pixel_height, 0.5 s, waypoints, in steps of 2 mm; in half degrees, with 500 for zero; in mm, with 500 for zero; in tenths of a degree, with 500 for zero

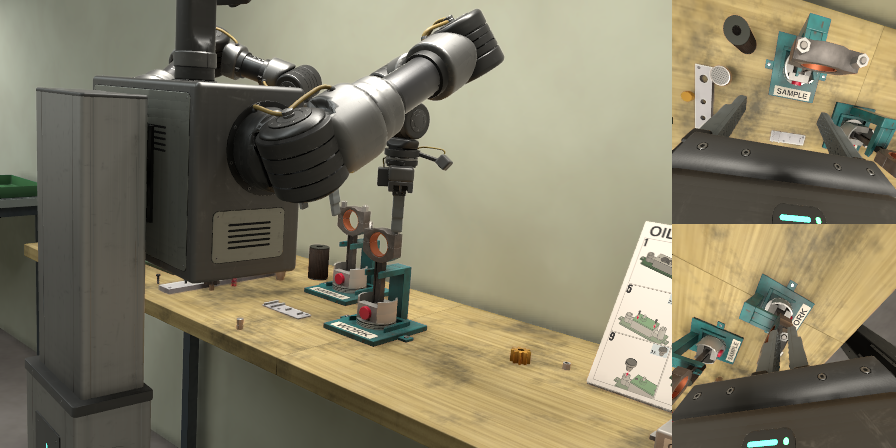R 137 256 1433, 0 100 0, -6 0 -100, 12. L -23 270 1688, 20 97 17, 70 -2 -72, 99. Base. Camera 1343, 1 18 98, 100 -6 0

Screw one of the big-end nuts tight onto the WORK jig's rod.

R396224544500626500497 L318206537 B500500500
